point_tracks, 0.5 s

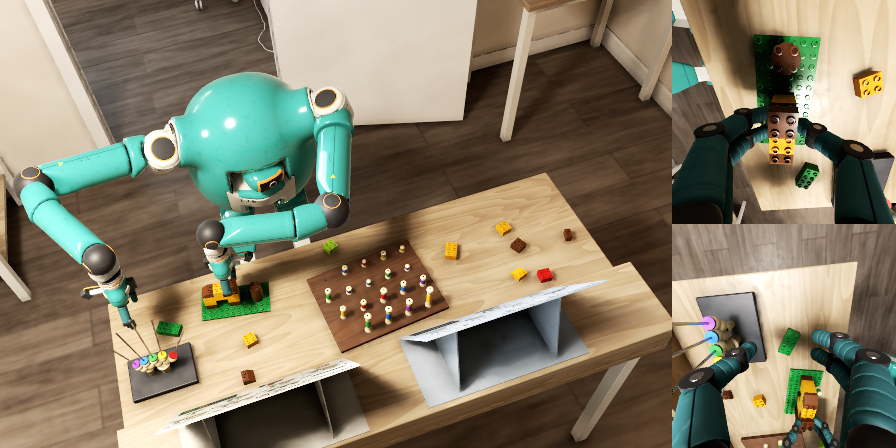R -521 222 1698, 6 60 79, -27 -76 60, 60, tips 0 -39 145, 12 38 146, -12 38 147. L -288 164 1802, 6 59 80, 13 79 -59, 25, tips 0 20 144, 12 -22 146, -12 -22 146. Base. Camera 2362, -6 -61 -79
0: (114.6, 285.5, 1.602)
1: (131.3, 323.8, 1.674)
2: (128.5, 297.6, 1.721)
3: (0.000, -0.039, 0.145)
4: (0.012, 0.038, 0.146)
5: (-0.012, 0.038, 0.147)
10: (219.7, 259.5, 1.706)
11: (228.6, 291.0, 1.789)
12: (228.1, 276.8, 1.816)
13: (0.000, 0.020, 0.144)
14: (0.012, -0.022, 0.146)
15: (-0.012, -0.022, 0.146)
base: (0.000, 0.000, 0.000)

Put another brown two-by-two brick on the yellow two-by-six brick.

0: (114.6, 285.4, 1.602)
1: (131.3, 323.8, 1.674)
2: (128.5, 297.5, 1.721)
3: (0.000, -0.040, 0.145)
5: (-0.012, 0.038, 0.146)
10: (220.4, 261.9, 1.715)
11: (229.1, 290.9, 1.802)
12: (228.8, 281.4, 1.820)
13: (0.000, -0.007, 0.130)
14: (0.012, 0.001, 0.137)
15: (-0.012, 0.001, 0.137)
